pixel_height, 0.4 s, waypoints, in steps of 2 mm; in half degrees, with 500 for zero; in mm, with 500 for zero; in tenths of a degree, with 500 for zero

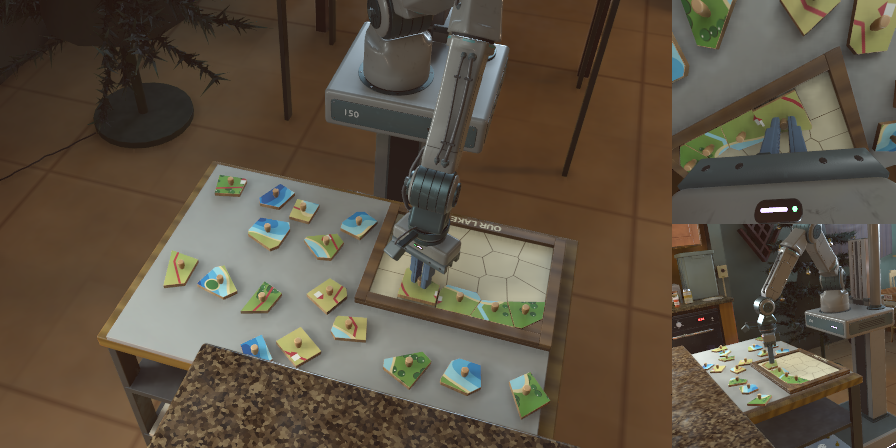R 151 1027 847, -1 100 0, -77 -1 64, 11. Base. Camera 1864, 0 72 69, 100 0 0

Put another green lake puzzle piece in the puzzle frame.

R420282413500500500489 B500500500
